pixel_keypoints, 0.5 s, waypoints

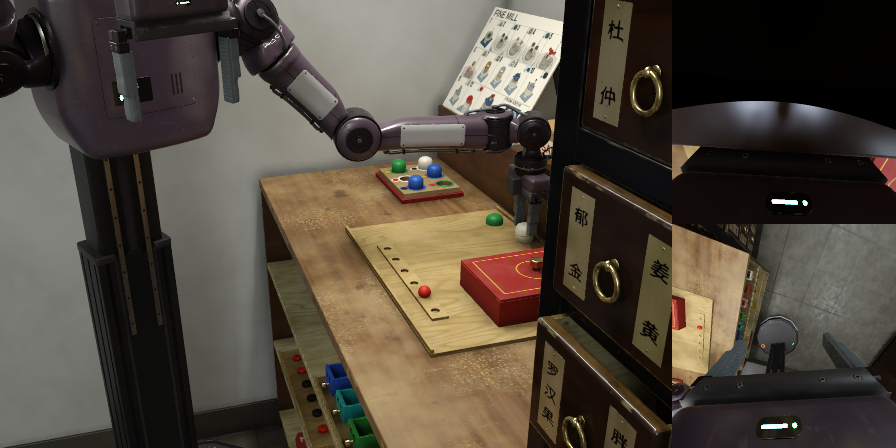R -170 -138 803, 3 92 39, -79 26 -56, 110. L 404 1 1529, 3 92 39, 24 37 -90, 45. Base. Camera 1521, -4 -92 -39

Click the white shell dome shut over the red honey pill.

R335149500398301500294331500 L692407496692492503683482489 B499500500
